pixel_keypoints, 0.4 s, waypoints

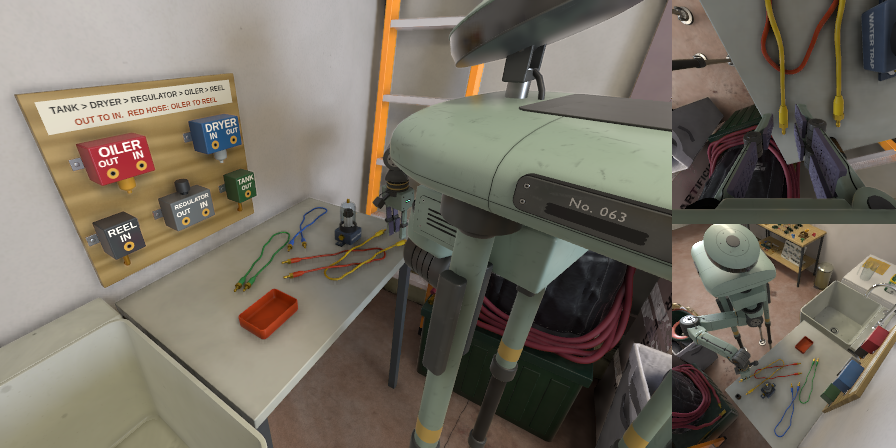R 191 20 1020, 10 84 53, -55 -39 73, 27. Base. Camera 577, -1 -87 -49

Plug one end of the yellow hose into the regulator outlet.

R562474524566529521555519520 B500500500
